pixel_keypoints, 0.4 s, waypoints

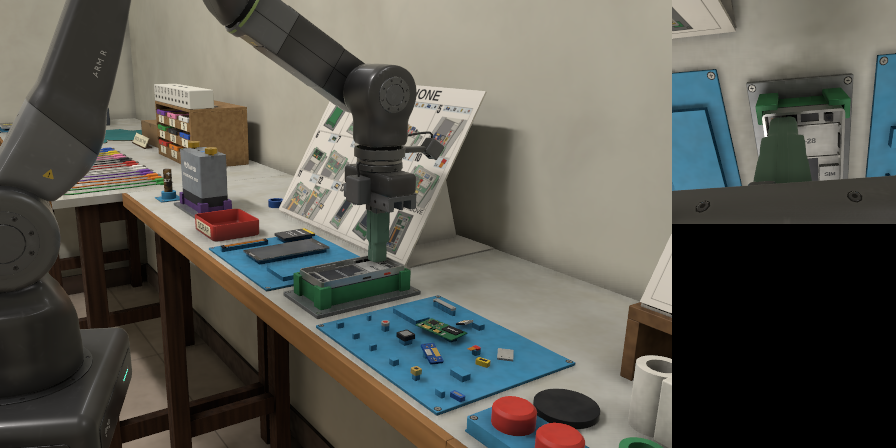R 59 40 932, -1 96 27, 52 23 -82, 0. Camera 333, 0 -96 -27

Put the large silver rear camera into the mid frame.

R544404474537528477547534473
